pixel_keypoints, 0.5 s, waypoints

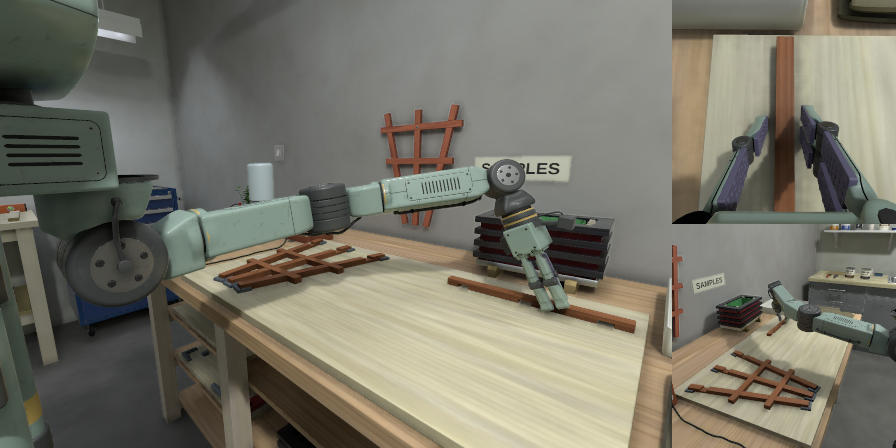R 420 138 632, 35 93 -15, -71 15 -69, 37. Base. Camera 311, -2 -98 -19

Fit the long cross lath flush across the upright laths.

R689520500718605481715609521 B500500500
